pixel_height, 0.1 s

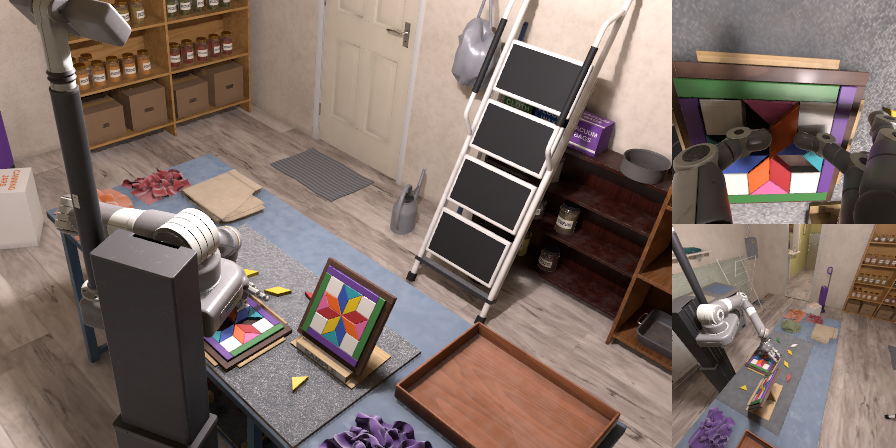R -242 1385 1500, 4 100 4, 72 -6 69, 27, tips 0 -28 158, 30 113 166, 0 22 160, -30 115 166. Base. Camera 1435, 3 57 82, 100 -6 0

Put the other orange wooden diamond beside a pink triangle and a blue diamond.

R231311044500499500485t500501499i500501500m500497499r500503497 B500500500
